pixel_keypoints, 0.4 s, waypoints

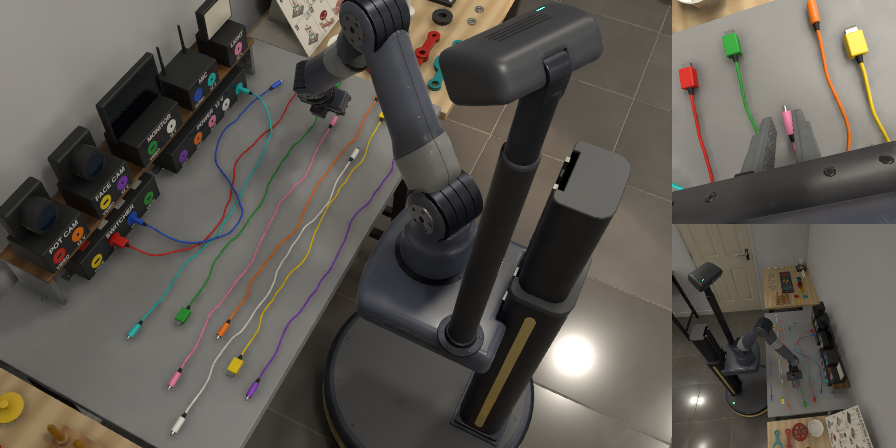R -8 -280 1715, 20 12 97, 91 35 -23, 20. Base. Camera 1320, 0 -56 -83

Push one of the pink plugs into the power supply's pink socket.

R485325522488341520502348520 B500500500
